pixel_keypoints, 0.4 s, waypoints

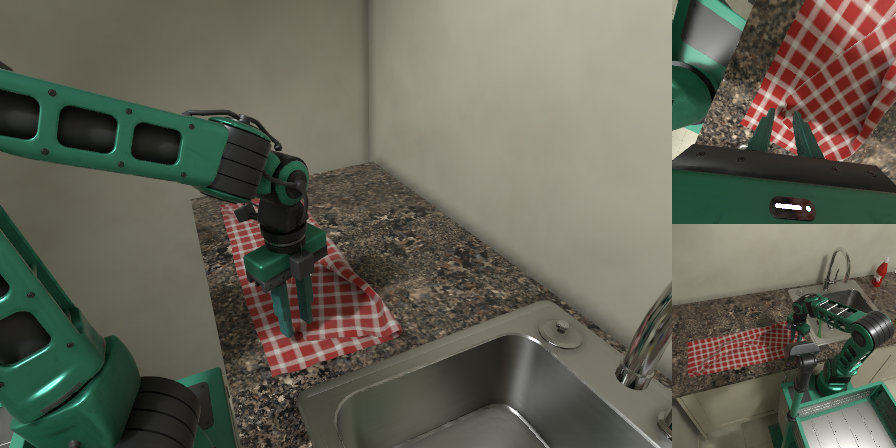R -69 171 696, 5 86 51, 70 -39 60, 34. Camera 1444, -5 -86 -51

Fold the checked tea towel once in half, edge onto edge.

R452577516448670515471644515
